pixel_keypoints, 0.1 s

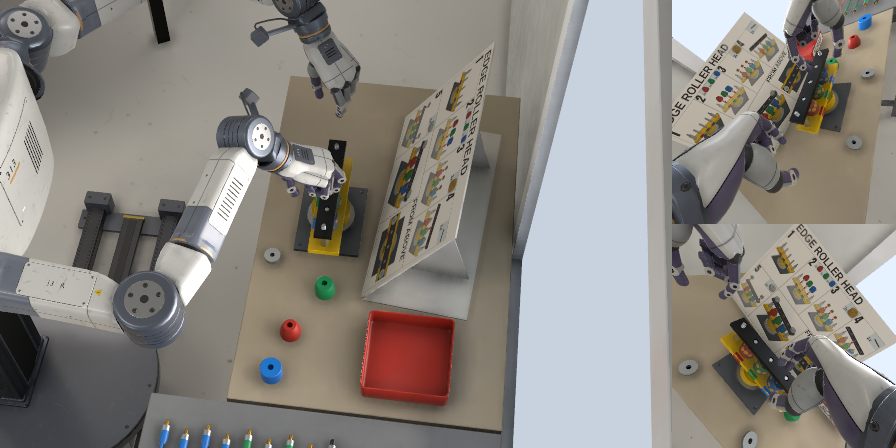R -43 -63 1966, 1 54 84, 98 -16 10, 42, tips 15 18 125, 24 75 125, 6 75 126, -10 40 66, -22 39 60. L -12 -225 2079, 0 54 84, -64 -65 41, 26, tips 15 -18 124, 15 -75 125, 6 -43 74, -10 -40 66, -22 -39 60. Base. Camera 1768, -1 -54 -84

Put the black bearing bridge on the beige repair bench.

R483372502465433503503433500t500500500i500500500m500501500r500500500l500500500 L492254500484306501501330499t500500500i500499500m500500500r500500500l500500500 B500500500
